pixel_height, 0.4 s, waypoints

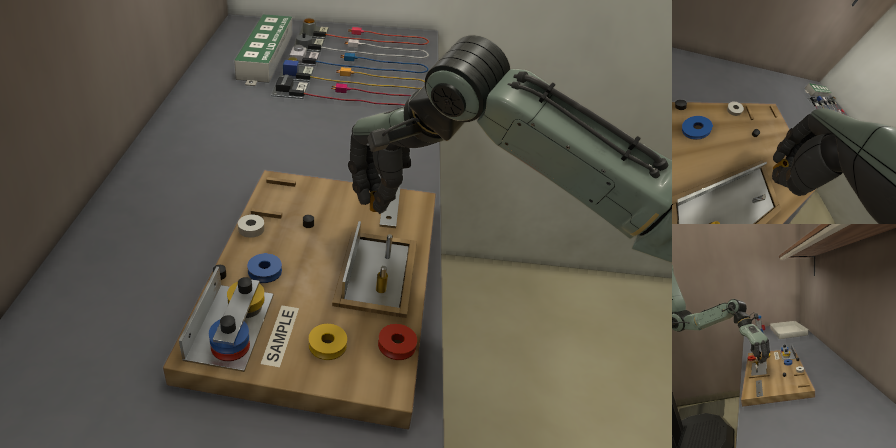R 73 507 705, 0 100 1, -46 -1 89, 5, tips 20 44 148, 30 68 150, 8 67 150, -14 51 69. Base. Camera 633, 2 62 78, 100 -3 0

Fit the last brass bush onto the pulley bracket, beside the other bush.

R391209125499500500495t499504499i500499500m500497499r500500500 B500500500
